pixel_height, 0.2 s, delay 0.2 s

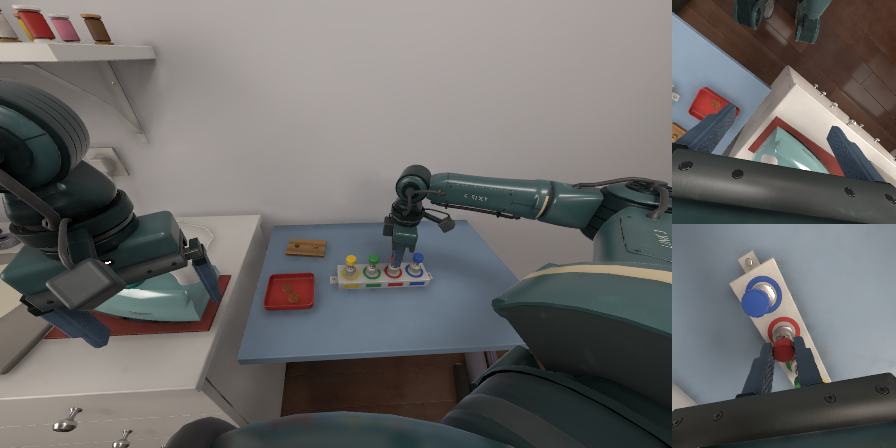R 155 416 404, 0 100 0, -19 0 -98, 24. L -215 252 154, 0 100 0, -88 0 -48, 110. Base. Camera 498, 0 61 80, 100 0 0

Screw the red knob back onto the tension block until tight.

R395256083500505499512 B500500500
